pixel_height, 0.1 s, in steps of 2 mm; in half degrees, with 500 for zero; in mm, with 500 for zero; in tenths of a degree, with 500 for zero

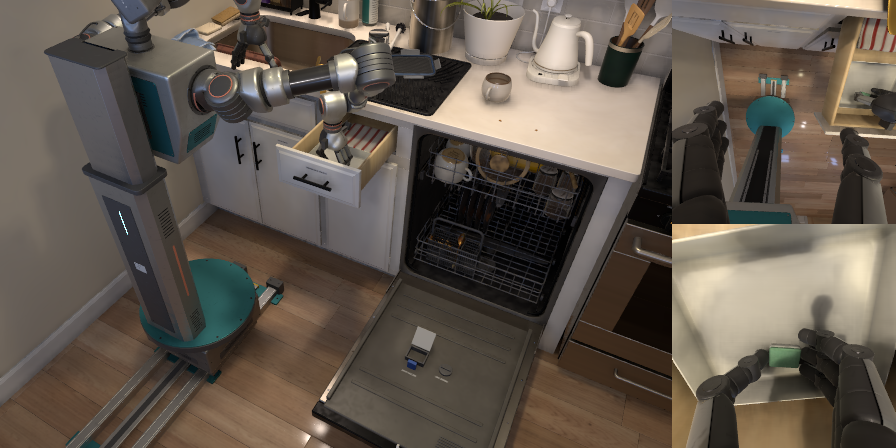R -20 1049 1447, 0 100 1, 85 0 -53, 34, tips 0 -26 145, 23 25 146, 0 26 147, -23 25 146. L -266 764 1600, 0 100 0, 87 0 -49, 126, tips 0 76 145, 23 -74 147, 0 -74 147, -23 -74 147. Base. Camera 1801, -1 67 74, 100 1 0

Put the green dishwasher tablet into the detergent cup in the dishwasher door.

R332165376500500500483t500511497i500496499m500494499r500496499 B500500500
